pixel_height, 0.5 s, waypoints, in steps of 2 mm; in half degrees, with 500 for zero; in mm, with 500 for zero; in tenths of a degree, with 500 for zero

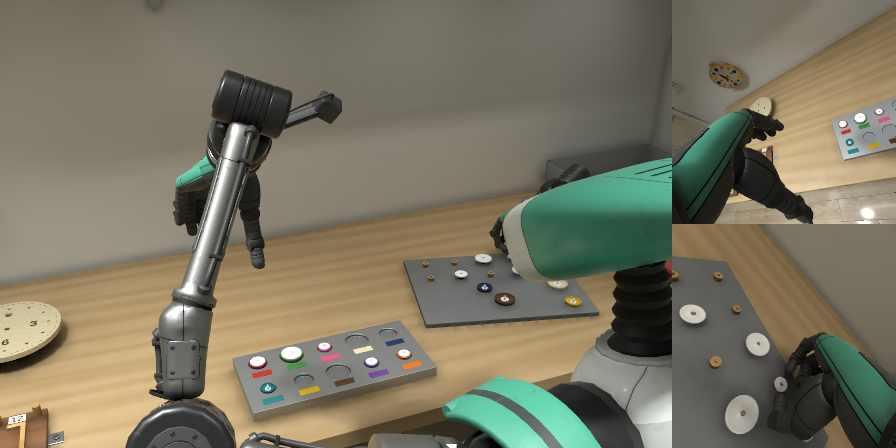R 344 721 1302, -1 100 0, -60 0 80, 16, tips 17 25 107, 17 68 108, 6 44 74, -9 40 66, -22 39 60. L -134 393 770, 0 100 0, 57 0 -82, 96, tips 15 12 123, 21 -106 124, 4 -106 125, -13 -107 122, -28 -104 102. Base. Camera 1578, -1 44 90, 100 3 0

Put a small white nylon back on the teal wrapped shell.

R511259426500500500497t501503500i500497500m500500500r500500500l500500500 L233239592500500500500 B500500500
